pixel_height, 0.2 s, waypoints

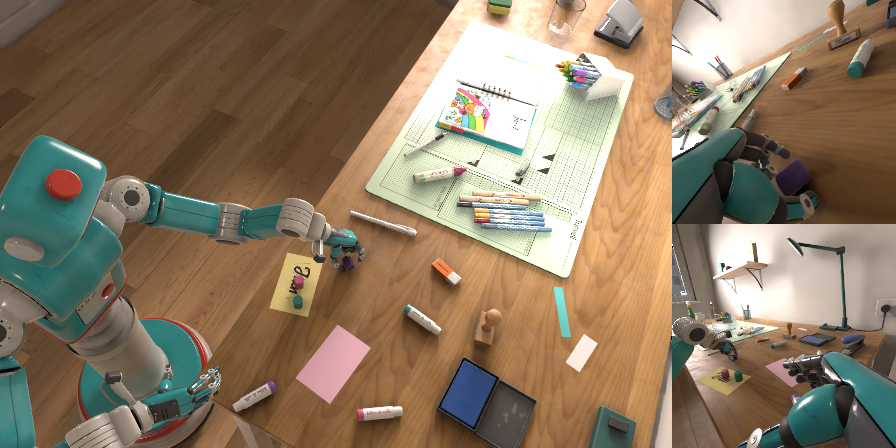R -195 825 268, 19 49 85, 98 -16 -13, 63, tips 10 -8 81, 14 69 82, 3 70 83, -8 70 80, -19 69 68. L 58 935 527, 21 93 -31, -92 8 -39, 22, tips 11 -9 82, 10 -53 83, 4 -29 48, -6 -26 43, -14 -26 39. Camera 948, 3 83 55, 100 -3 0

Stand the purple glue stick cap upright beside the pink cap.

R191370123500500500500 L349262012522499513499t500500500i500500500m500500500r500500500l500500500
